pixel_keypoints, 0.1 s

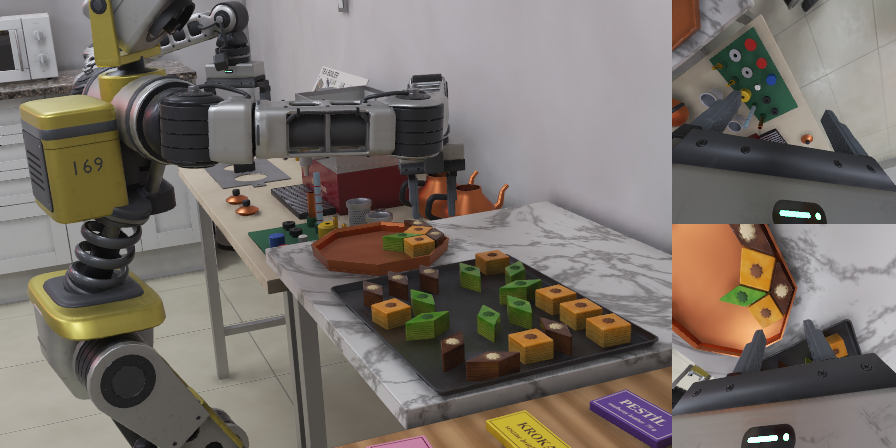R 172 -24 1558, 8 95 29, 100 -8 0, 52. L -194 -207 1797, 7 96 29, -91 -5 41, 110. Base. Camera 528, -7 -95 -29

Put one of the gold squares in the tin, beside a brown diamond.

R603389466584493470626491463 L398259500377347500432347500 B500500500
